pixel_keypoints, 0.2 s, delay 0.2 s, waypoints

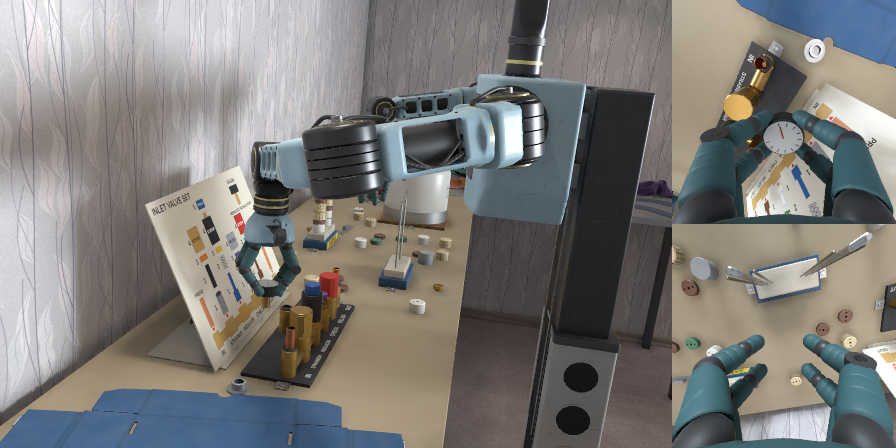R 94 -69 1657, -8 97 24, -41 19 -89, 39, tips 18 -28 131, 19 28 131, -19 28 131, -19 -27 131. L -122 108 1140, -8 96 25, -95 0 -30, 18, tips 20 16 129, 19 -18 130, -19 -19 130, -19 18 130. Base. Camera 1348, 7 -96 -25

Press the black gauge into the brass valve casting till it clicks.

R563404567565465565551470569t500499500i500501500m500500500r500500500 L451461567441554568453554563t498465476i500550453m500550452r500451454 B500500500
